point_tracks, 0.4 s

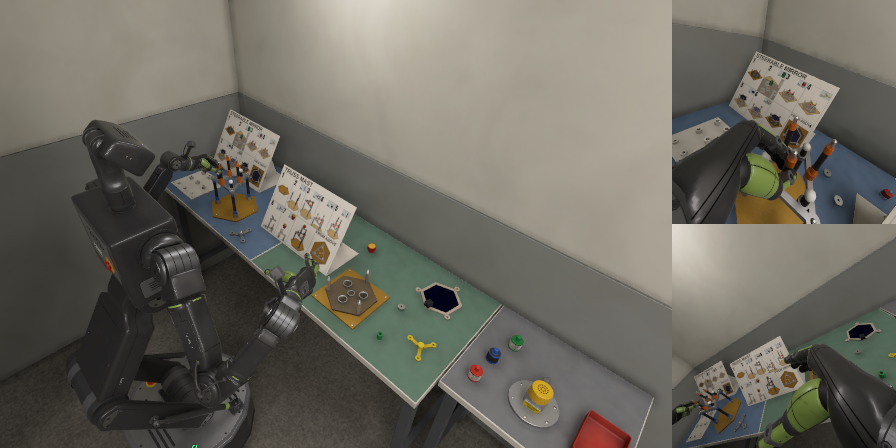R -128 111 1073, -49 -29 82, 86 -29 42, 96, tips 15 -12 123, 21 106 124, 4 106 125, -13 107 122, -28 104 102. L -507 -235 1722, 73 44 52, 15 63 -76, 4, tips 17 -36 124, 24 -53 125, 7 -56 125, -10 -43 57, -22 -41 51. Base. Camera 1141, 4 -78 -63
0: (307.0, 282.4, 0.975)
1: (267.8, 271.3, 1.049)
2: (306.8, 257.1, 1.097)
3: (0.015, -0.012, 0.123)
4: (0.021, 0.106, 0.124)
5: (0.004, 0.106, 0.125)
6: (-0.013, 0.107, 0.122)
7: (-0.028, 0.104, 0.102)
10: (193.2, 154.4, 1.660)
11: (218.3, 170.5, 1.713)
12: (218.7, 167.7, 1.731)
13: (0.017, -0.036, 0.124)
14: (0.024, -0.053, 0.125)
15: (0.007, -0.056, 0.125)
16: (-0.010, -0.043, 0.057)
17: (-0.022, -0.041, 0.051)
base: (0.000, 0.000, 0.000)

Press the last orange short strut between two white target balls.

0: (307.0, 281.8, 0.976)
1: (267.9, 270.7, 1.050)
2: (306.8, 256.6, 1.098)
10: (193.8, 154.9, 1.663)
11: (218.6, 171.3, 1.716)
12: (218.9, 168.9, 1.732)
13: (0.018, -0.061, 0.114)
14: (0.021, -0.042, 0.120)
15: (0.005, -0.043, 0.119)
16: (-0.010, -0.043, 0.056)
